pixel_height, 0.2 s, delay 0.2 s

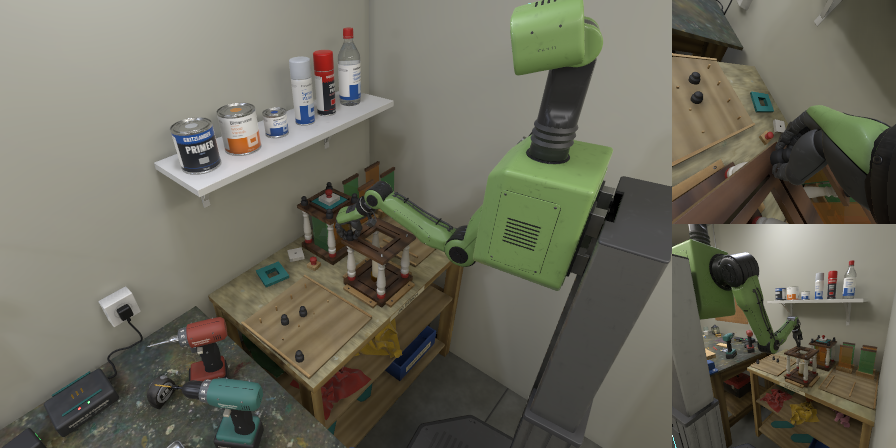R 5 844 1105, 7 98 21, -94 0 34, 18, tips 15 30 124, 24 63 126, 7 62 125, -10 40 63. Base. Camera 1067, -3 58 81, 100 5 0

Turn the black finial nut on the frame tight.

R349234223486522506484t503526490i498484494m499488495r500500496 B500500500
